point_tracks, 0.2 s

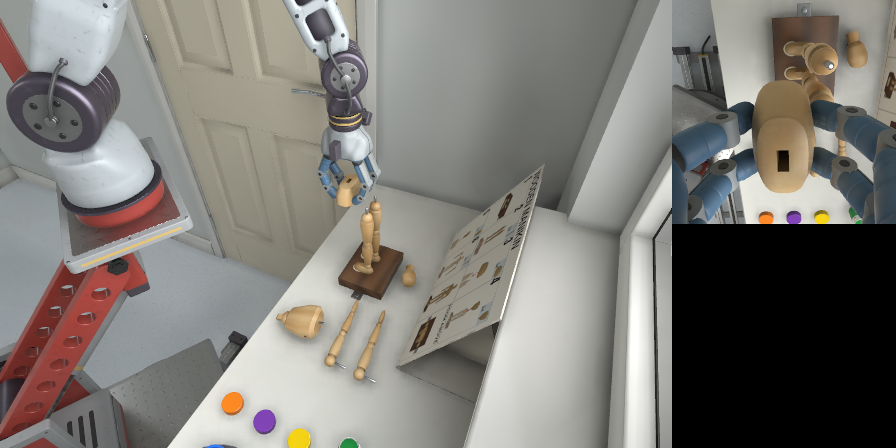R 27 -69 838, 7 73 68, 88 28 -39, 32, tips 18 -24 146, 18 23 146, -18 23 146, -18 -24 146. Base. Camera 774, -7 -74 -67
0: (345.5, 137.3, 0.756)
1: (337.2, 185.6, 0.848)
2: (359.8, 192.0, 0.828)
3: (0.018, -0.024, 0.146)
4: (0.018, 0.023, 0.146)
5: (-0.018, 0.023, 0.146)
6: (-0.018, -0.024, 0.146)
base: (0.000, 0.000, 0.000)

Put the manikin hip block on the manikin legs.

0: (355.5, 138.9, 0.759)
1: (349.5, 187.8, 0.848)
2: (365.6, 192.3, 0.834)
3: (0.018, -0.010, 0.141)
4: (0.018, 0.002, 0.139)
5: (-0.018, 0.003, 0.139)
6: (-0.018, -0.003, 0.138)
